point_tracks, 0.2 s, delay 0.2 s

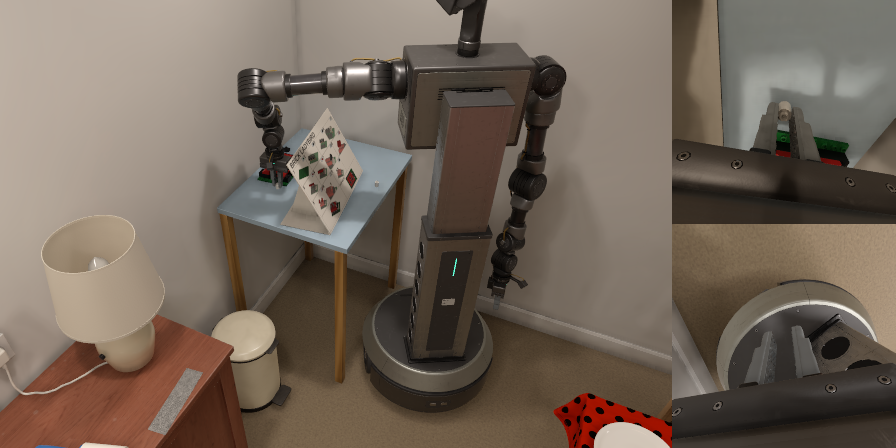R 630 315 2124, 1 87 50, -38 47 -80, 20. L -224 -156 2076, 0 77 64, -94 -22 27, 14. Base. Camera 2042, 0 -77 -63
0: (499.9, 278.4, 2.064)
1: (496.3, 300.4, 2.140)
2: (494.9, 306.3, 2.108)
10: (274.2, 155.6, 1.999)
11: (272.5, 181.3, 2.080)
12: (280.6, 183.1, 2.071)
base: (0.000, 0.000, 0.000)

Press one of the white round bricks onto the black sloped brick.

0: (499.9, 278.4, 2.064)
1: (496.4, 300.4, 2.140)
2: (494.9, 306.3, 2.108)
10: (277.9, 135.9, 2.011)
11: (276.9, 162.4, 2.091)
12: (283.2, 163.7, 2.084)
